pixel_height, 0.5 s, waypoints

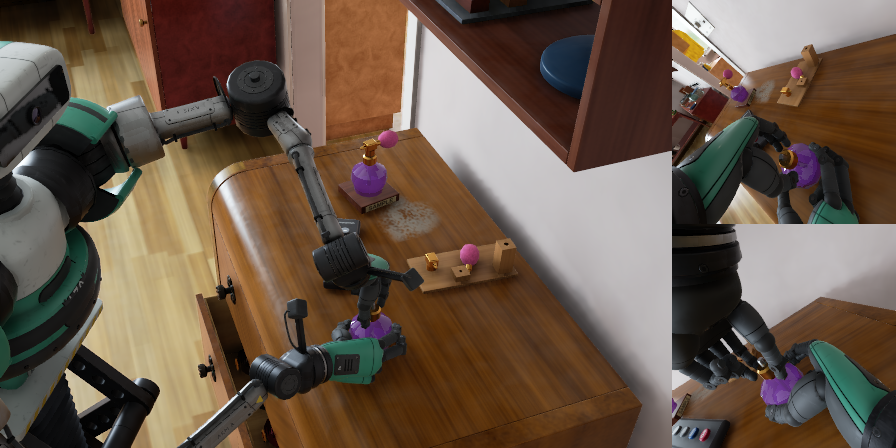R 60 978 940, 23 39 89, 97 -1 -24, 65, tips 15 7 124, 24 86 125, 6 88 125, -10 43 56, -22 42 51. L 59 940 947, 0 100 0, -35 0 -94, 38, tips 15 -20 124, 24 -73 126, 6 -73 125, -10 -40 66, -21 -39 60. Base. Camera 1020, 0 63 78, 100 0 0

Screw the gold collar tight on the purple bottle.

R370328041500500500486t501534494i498482498m500484497r500500500l500500500 L370309079500500500485t500494500i500511500m500507500r500500500l500500500 B500500500
